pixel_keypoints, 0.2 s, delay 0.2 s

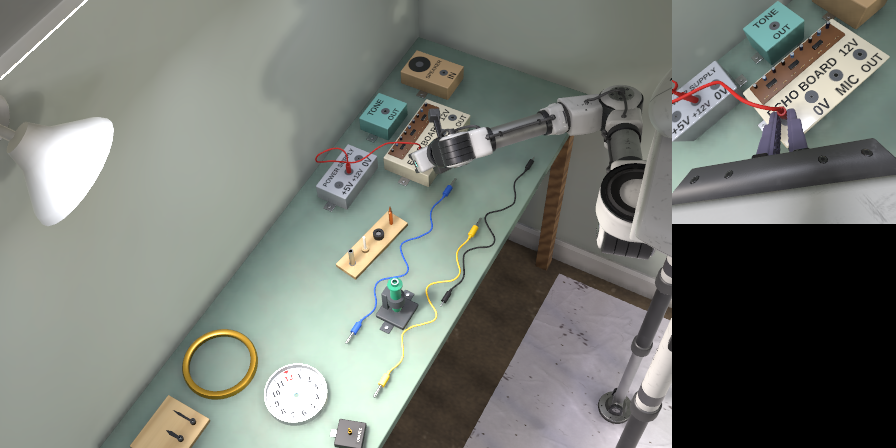R 205 -161 2062, -22 -2 97, 88 -43 19, 11. Base. Camera 1669, -10 -58 -81

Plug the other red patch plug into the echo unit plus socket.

R602397505581404505589399504
